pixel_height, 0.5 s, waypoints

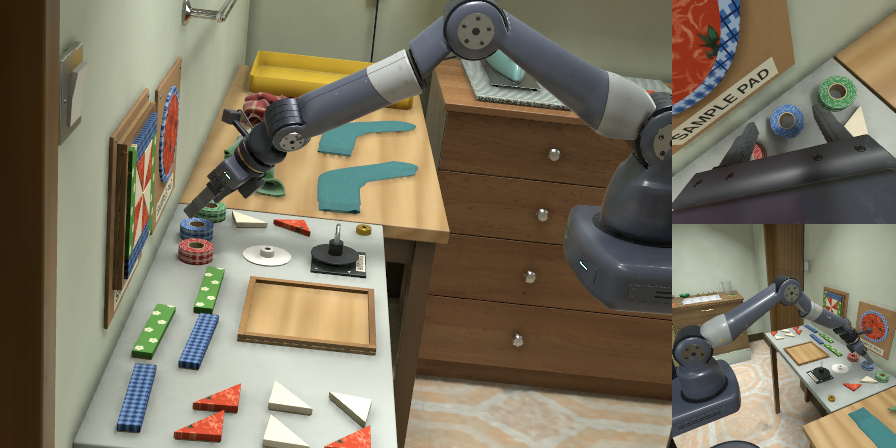R -156 668 1721, -59 77 25, 39 0 92, 80. Base. Camera 736, 4 37 93, 99 -11 0

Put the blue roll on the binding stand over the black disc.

R196224022 B500500500
